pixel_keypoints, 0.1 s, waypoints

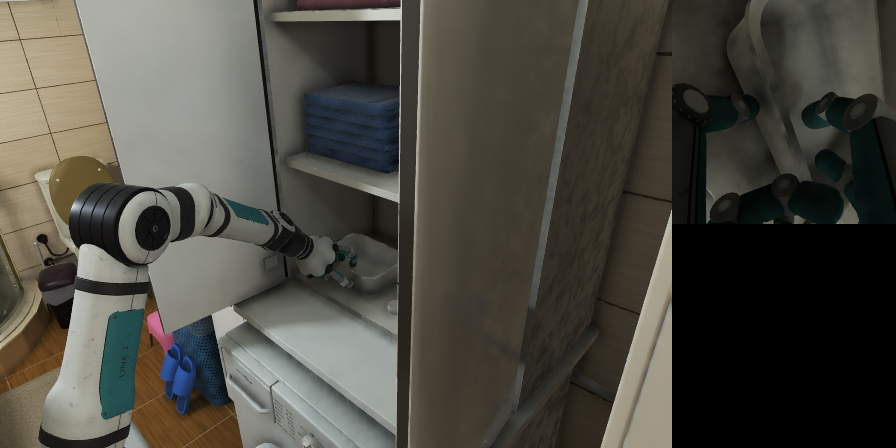R 11 117 1158, 57 40 72, 78 1 -62, 64, tips 0 -43 146, 33 -10 146, 20 28 146, -25 34 147, 20 7 93. Camera 660, -5 -90 -44

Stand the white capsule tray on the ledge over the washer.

R475545502490567504519572500t500499500i500500501m500500501r500501500l500500501
